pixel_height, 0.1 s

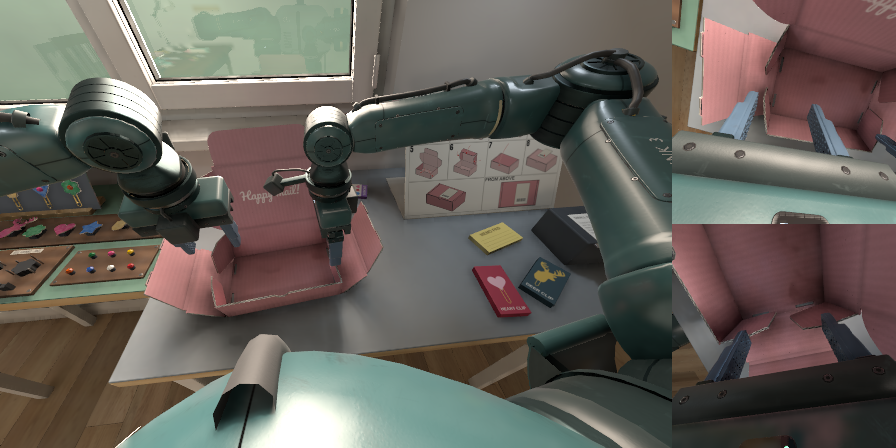R -12 346 303, -1 100 2, -22 -2 97, 85. L -200 289 249, -4 98 21, 98 0 22, 60. Base. Head -15 45. Camera 430, 0 71 71, 100 0 0

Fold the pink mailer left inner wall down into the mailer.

R329241078498500499501 L171236156520500505500 B500500500
